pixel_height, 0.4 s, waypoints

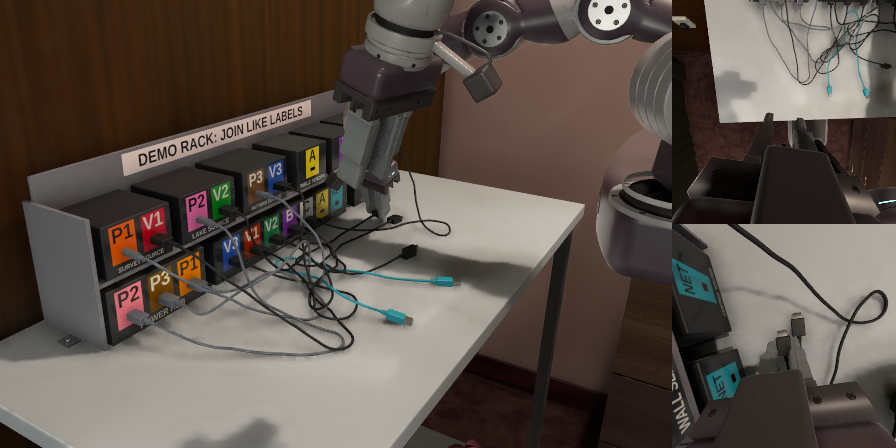R 87 456 1211, 18 91 38, 77 11 -63, 19. L 31 196 638, -21 95 21, 69 -1 72, 30. Base. Camera 490, 0 38 93, 100 -1 0

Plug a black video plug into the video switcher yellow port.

R375196063499449498481 L364167294 B500500500
